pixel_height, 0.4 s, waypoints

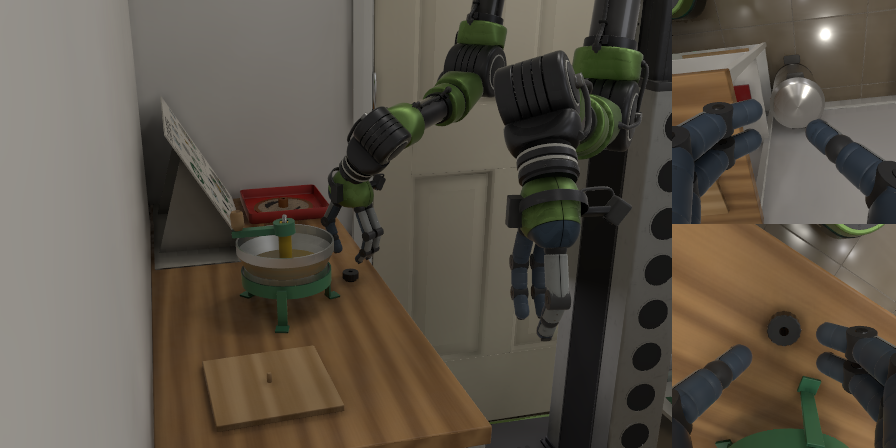R 22 507 1280, 0 100 0, 75 0 -66, 44, tips 0 -31 145, 12 30 146, -12 30 147. L 213 360 714, 0 100 0, 4 0 -100, 30, tips 0 24 146, 12 -23 147, -12 -23 147. Base. Camera 569, 0 34 94, 100 1 0

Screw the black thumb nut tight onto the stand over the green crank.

R350267023500500500492t500504500i500495500m500495499 L538314209500500500501i500500500m500500500 B500500500
